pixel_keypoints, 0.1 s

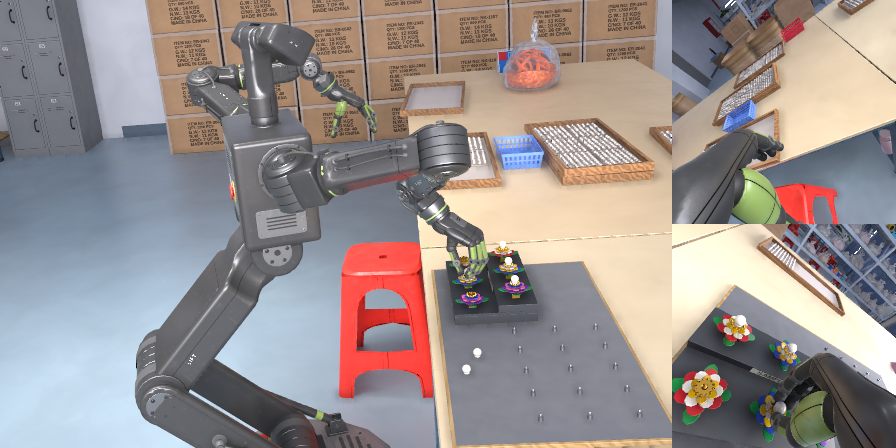R 290 99 1773, 9 93 35, 95 3 -32, 10, tips 15 34 124, 21 59 125, 4 58 125, -12 54 122, -28 56 110. L 51 -264 2284, 9 93 35, -97 16 -17, 96, tips 15 12 123, 21 -106 124, 4 -106 125, -13 -107 122, -28 -104 102. Base. Camera 815, -9 -93 -35

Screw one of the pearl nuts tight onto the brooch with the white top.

R627490499625565501634567499t500504499i500496499m500498500r500498500l500498500 L513298500497365500536356500 B500500500
